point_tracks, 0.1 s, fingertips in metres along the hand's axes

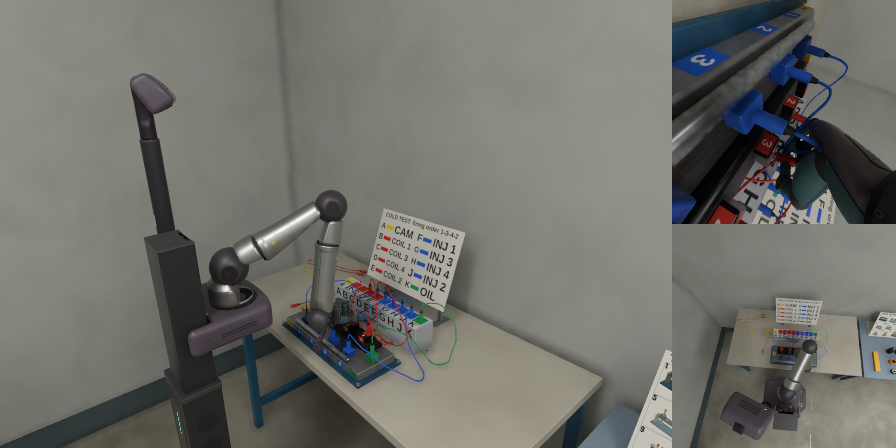R 70 333 1483, 85 22 48, -45 -18 88, 0, tips 15 37 105, 19 58 109, 7 46 63, -10 43 56, -22 42 51. Base. Camera 903, -4 -95 -32
0: (325.8, 312.3, 1.425)
1: (356.1, 317.2, 1.474)
2: (353.3, 315.1, 1.491)
3 thumb: (0.015, 0.037, 0.105)
4 index: (0.019, 0.058, 0.109)
5 middle: (0.007, 0.046, 0.063)
6 ring: (-0.010, 0.043, 0.056)
7 little: (-0.022, 0.042, 0.051)
base: (0.000, 0.000, 0.000)

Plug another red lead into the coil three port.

0: (326.0, 313.3, 1.422)
1: (356.1, 318.1, 1.472)
2: (353.4, 315.9, 1.490)
3 thumb: (0.020, 0.054, 0.095)
4 index: (0.022, 0.039, 0.095)
6 ring: (-0.010, 0.044, 0.056)
